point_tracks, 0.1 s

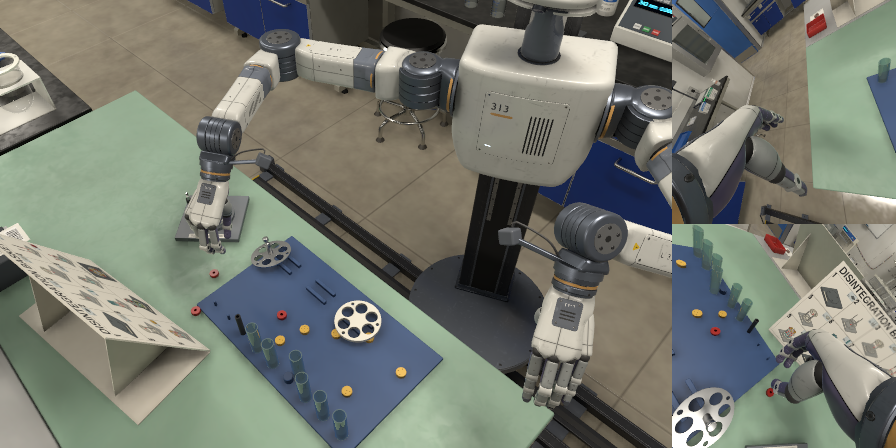R -240 35 1154, 6 68 73, -33 70 -63, 25, tips 15 27 124, 24 67 126, 6 67 125, -10 40 66, -21 39 60. L 308 211 838, 6 67 74, 36 -70 61, 96, tips 15 12 123, 21 -106 124, 4 -106 125, -13 -107 122, -28 -104 102. Base. Camera 1008, -6 -67 -74
0: (208.5, 198.9, 1.067)
1: (226.3, 232.0, 1.169)
2: (216.3, 247.5, 1.140)
3: (0.015, 0.027, 0.124)
4: (0.024, 0.067, 0.126)
5: (0.006, 0.067, 0.125)
6: (-0.010, 0.040, 0.066)
7: (-0.021, 0.039, 0.060)
10: (555.3, 318.4, 0.749)
11: (541.5, 329.8, 0.873)
12: (530.9, 394.9, 0.802)
13: (0.015, 0.012, 0.123)
14: (0.021, -0.106, 0.124)
15: (0.004, -0.106, 0.125)
16: (-0.013, -0.107, 0.122)
17: (-0.028, -0.104, 0.102)
base: (0.000, 0.000, 0.000)

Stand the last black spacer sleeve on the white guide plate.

0: (213.7, 230.1, 1.027)
1: (231.3, 261.2, 1.129)
2: (221.5, 278.2, 1.100)
3: (0.015, 0.026, 0.124)
4: (0.024, 0.067, 0.125)
5: (0.006, 0.068, 0.125)
7: (-0.021, 0.039, 0.059)
10: (555.4, 318.7, 0.749)
11: (541.5, 330.0, 0.873)
12: (530.9, 395.2, 0.802)
